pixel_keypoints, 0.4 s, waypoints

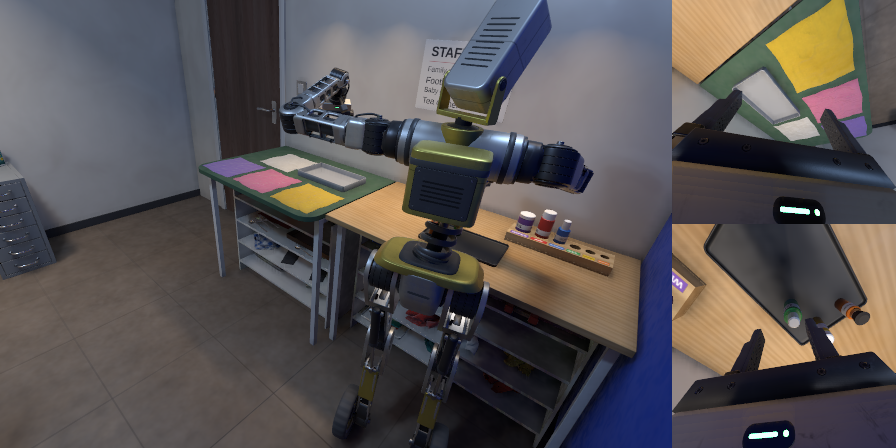R 514 -80 1301, -6 88 47, -92 13 -37, 58. L -7 -393 1394, -9 69 72, -99 -2 -10, 110. Base. Camera 1451, 6 -88 -47

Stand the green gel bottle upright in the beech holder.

R630447522631487521616491521 B500500500
